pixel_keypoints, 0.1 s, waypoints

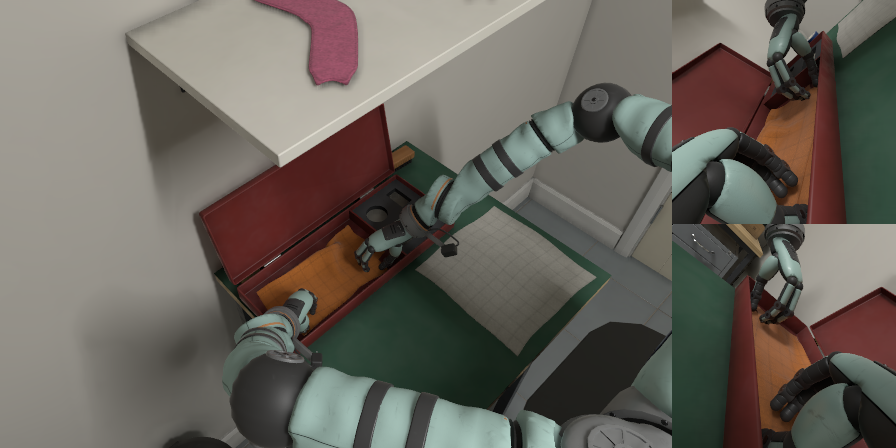R 77 83 1095, -18 66 73, -97 2 -25, 18, tips 14 25 104, 17 56 105, 3 56 105. L -53 176 1024, 10 45 89, -26 87 -41, 18, tips 14 -25 104, 18 -56 105, 3 -56 106. Base. Camera 919, -4 -64 -77

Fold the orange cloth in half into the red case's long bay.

R553499502548557503526558502t501497501i500500500m500500500 L459608502466657501472624503t499504501i500500500m500500500 B500500500
